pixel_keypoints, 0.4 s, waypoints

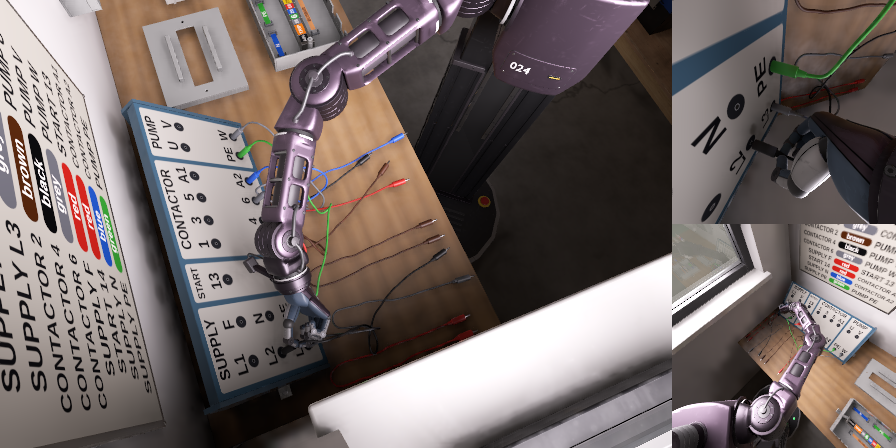R -66 220 791, -18 97 -15, 70 23 67, 0, tips 15 31 90, 16 44 91, 6 36 61, -9 34 54, -18 33 49. Base. Camera 958, 4 -34 -94

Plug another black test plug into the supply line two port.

R470587502452687505461688505t505526479i507477477m500500496r500500497l501501497 B500500500
